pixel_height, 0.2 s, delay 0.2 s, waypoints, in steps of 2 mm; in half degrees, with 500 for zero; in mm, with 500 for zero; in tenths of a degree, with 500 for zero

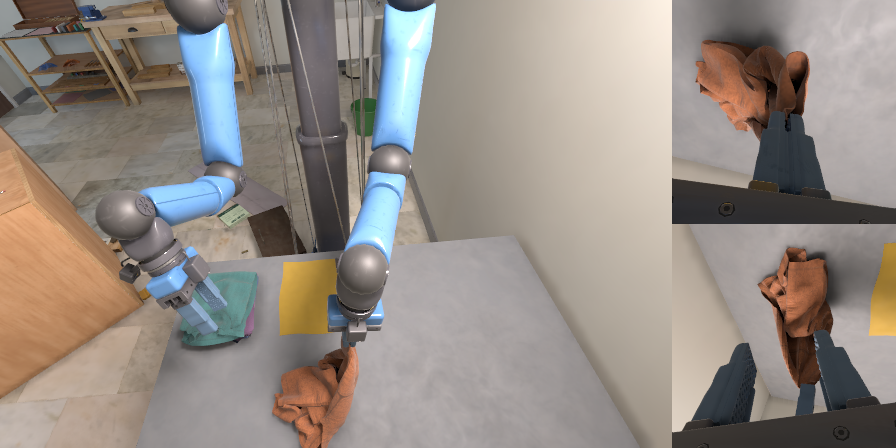R -257 516 263, 36 88 -30, -6 34 94, 50. L -12 615 255, -12 99 -6, 99 13 6, 3. Base. Camera 1643, -5 73 68, 100 6 0

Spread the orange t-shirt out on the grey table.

R212314564500500500500 L348334522494508496502 B500500500
